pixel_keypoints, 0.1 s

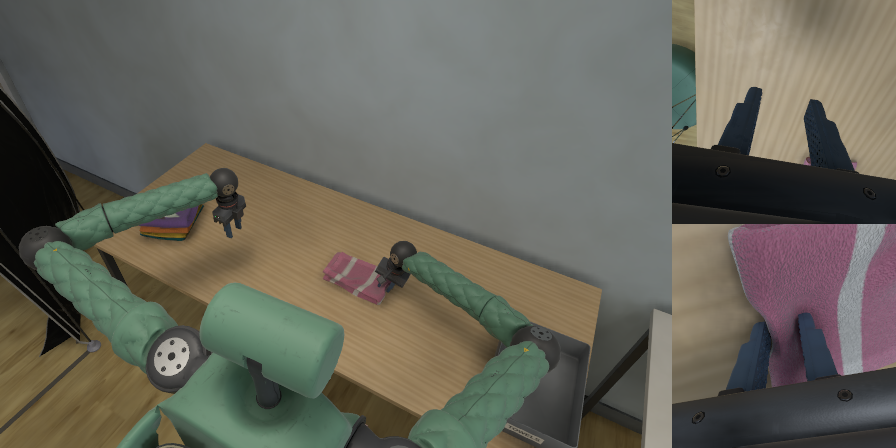R 178 227 1648, -21 61 76, -85 -50 17, 26. L -347 20 1537, -1 71 70, 48 -61 63, 38. Base. Camera 1332, 1 -72 -70

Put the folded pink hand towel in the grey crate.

R557565502551595502542588501 L392468500 B500500500
